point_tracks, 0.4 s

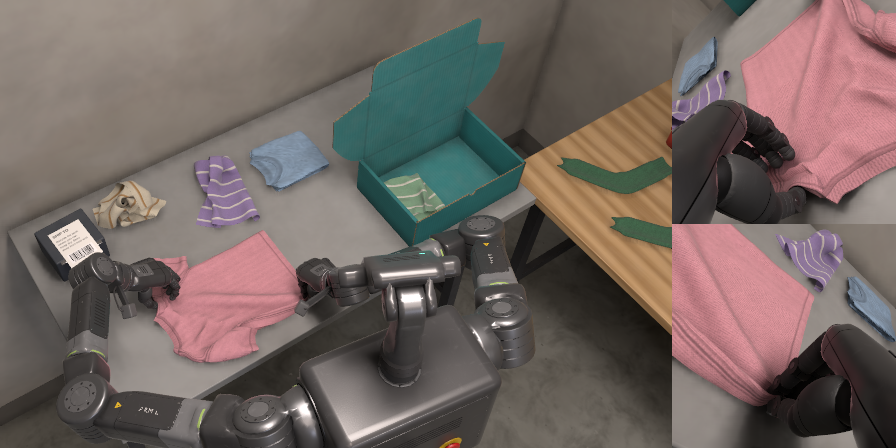R -60 159 1799, -8 54 84, -57 -72 41, 0, tips 15 39 125, 22 49 125, 4 48 126, -12 47 121, -28 49 109. L -383 166 1771, 2 56 83, -80 51 -32, 27, tips 15 -26 125, 21 -67 125, 4 -68 126, -13 -68 122, -27 -70 110. Base. Camera 1560, 3 -60 -80
0: (311.0, 267.5, 1.698)
1: (310.6, 297.1, 1.795)
2: (305.6, 290.4, 1.803)
3: (0.015, 0.039, 0.125)
4: (0.022, 0.049, 0.125)
5: (0.004, 0.048, 0.126)
6: (-0.012, 0.047, 0.121)
7: (-0.028, 0.049, 0.109)
10: (149.9, 270.3, 1.671)
11: (152.4, 304.0, 1.763)
12: (170.7, 292.6, 1.778)
13: (0.015, -0.026, 0.125)
14: (0.021, -0.067, 0.125)
15: (0.004, -0.068, 0.126)
16: (-0.013, -0.068, 0.122)
17: (-0.027, -0.070, 0.110)
base: (0.000, 0.000, 0.000)

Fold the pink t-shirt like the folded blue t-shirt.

0: (311.0, 267.5, 1.698)
1: (310.7, 297.2, 1.795)
2: (305.6, 290.3, 1.803)
3: (0.023, 0.084, 0.096)
4: (0.018, 0.023, 0.111)
5: (0.005, 0.033, 0.117)
10: (150.2, 262.5, 1.650)
11: (148.5, 299.7, 1.737)
12: (172.6, 284.3, 1.759)
13: (0.015, -0.019, 0.125)
14: (0.021, -0.075, 0.125)
15: (0.004, -0.076, 0.126)
16: (-0.013, -0.076, 0.122)
17: (-0.027, -0.078, 0.110)
